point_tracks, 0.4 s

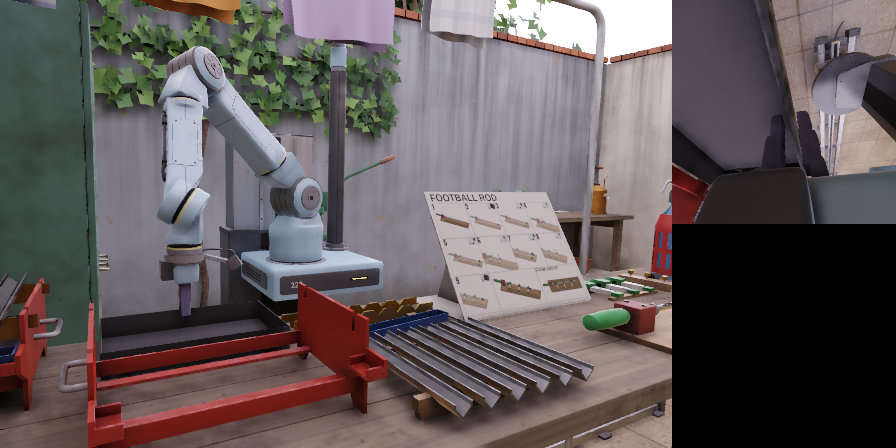R -285 159 843, -2 99 10, -46 -10 88, 14. Camera 295, 2 -99 -10
0: (183.5, 244.4, 0.831)
1: (185.9, 309.6, 0.828)
2: (182.9, 304.8, 0.858)

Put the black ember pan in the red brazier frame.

0: (183.6, 251.2, 0.837)
1: (186.0, 316.0, 0.834)
2: (183.0, 311.0, 0.864)
